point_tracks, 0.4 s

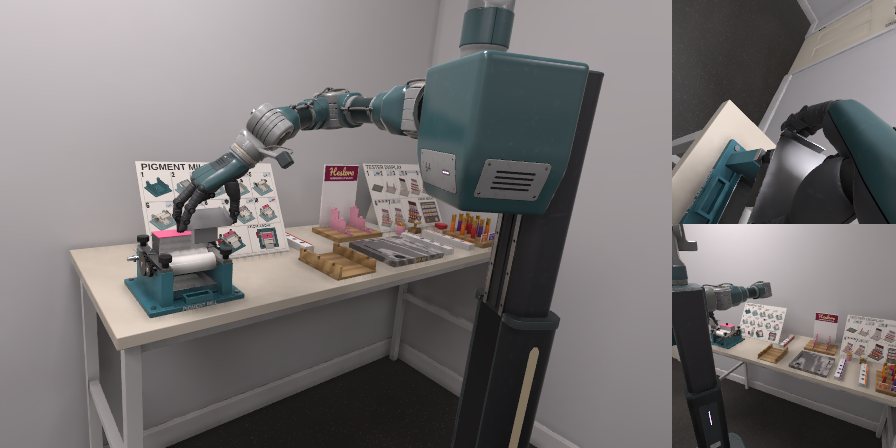R -253 -8 818, -27 86 44, -76 9 -64, 91, tips 15 -4 124, 24 102 125, 6 102 125, -10 43 56, -22 41 51. Base. Camera 1213, 9 -97 -24
0: (217.0, 164.0, 0.765)
1: (234.1, 217.0, 0.853)
2: (180.7, 221.6, 0.782)
3: (0.015, -0.004, 0.124)
4: (0.024, 0.102, 0.125)
5: (0.006, 0.102, 0.125)
6: (-0.010, 0.043, 0.056)
7: (-0.022, 0.041, 0.051)
base: (0.000, 0.000, 0.000)

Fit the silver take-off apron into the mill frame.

0: (216.0, 193.6, 0.774)
1: (230.0, 243.2, 0.858)
2: (184.2, 249.4, 0.797)
3: (0.016, 0.023, 0.125)
4: (0.023, 0.086, 0.128)
5: (0.007, 0.089, 0.126)
7: (-0.021, 0.041, 0.052)
